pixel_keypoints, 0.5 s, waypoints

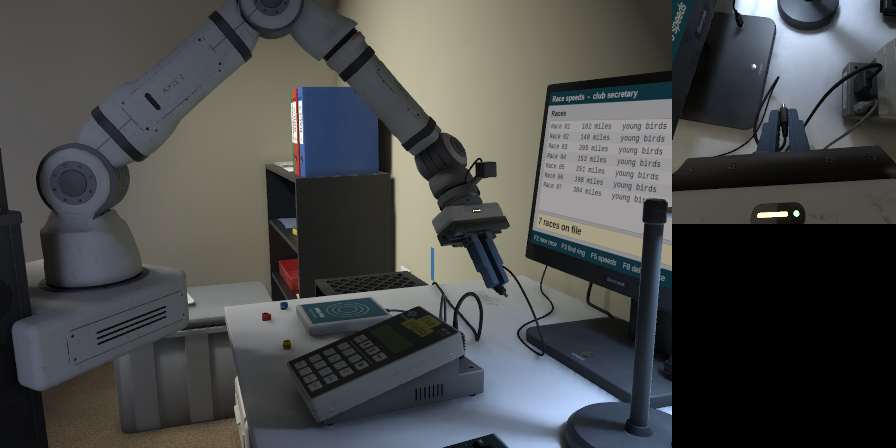R 244 83 858, 30 87 -40, -88 9 -47, 10. Camera 351, -2 -98 -18

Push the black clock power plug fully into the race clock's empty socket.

R650425314655555385644558388
